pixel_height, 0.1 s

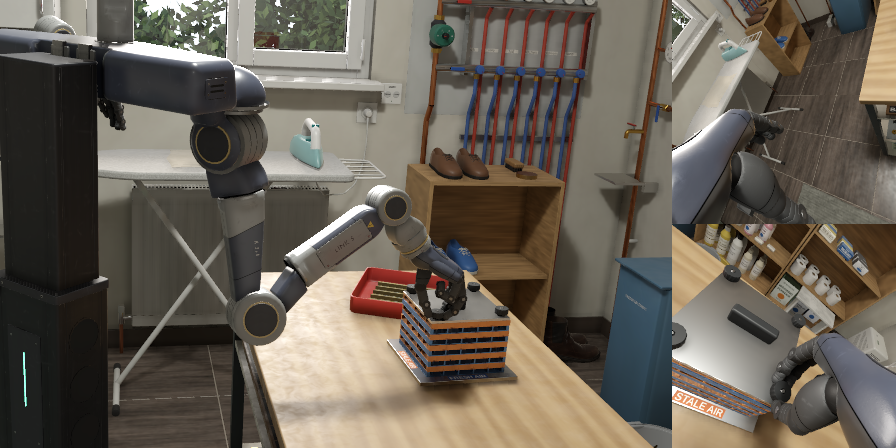R 227 607 1553, 0 100 0, 98 0 18, 16, tips 11 31 124, 24 61 125, 6 63 125, -10 41 58, -21 40 52. L -501 382 1976, 0 100 0, -54 0 -84, 96, tips 15 12 123, 21 -106 124, 4 -106 125, -13 -107 122, -28 -104 102. Base. Camera 746, 2 28 96, 100 -6 0

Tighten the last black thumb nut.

R436310140500520500485t509532487i497486495m499482492r500500500l500501499 L101127363500500500500 B500500500
